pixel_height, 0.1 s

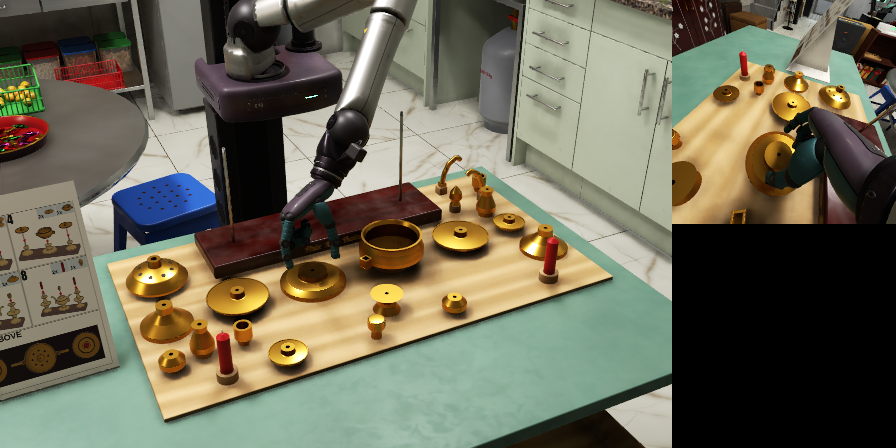R -63 745 1169, 15 91 -39, -93 0 -36, 48, tips 15 4 125, 15 89 125, 6 44 74, -10 40 66, -21 39 60. Base. Camera 809, -1 50 86, 100 3 0

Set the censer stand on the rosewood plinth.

R311264047500499499494t500503500i500494500m500500500r500500500l500500500 B500500500
